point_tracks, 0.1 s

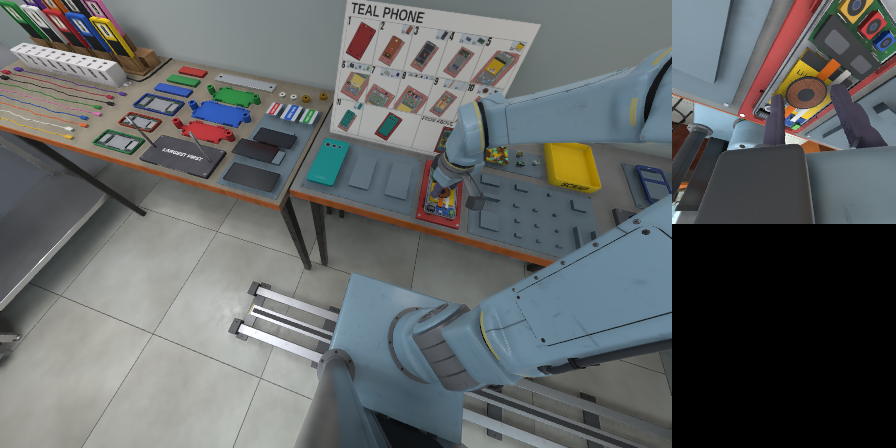R 250 -79 555, 0 47 88, 89 -41 21, 46. Base. Camera 1310, 0 -46 -89
0: (459.9, 155.7, 0.449)
1: (425.3, 196.3, 0.548)
2: (446.6, 186.2, 0.562)
base: (0.000, 0.000, 0.000)

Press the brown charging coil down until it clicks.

0: (463.2, 152.3, 0.444)
1: (427.8, 193.8, 0.543)
2: (449.2, 183.7, 0.557)
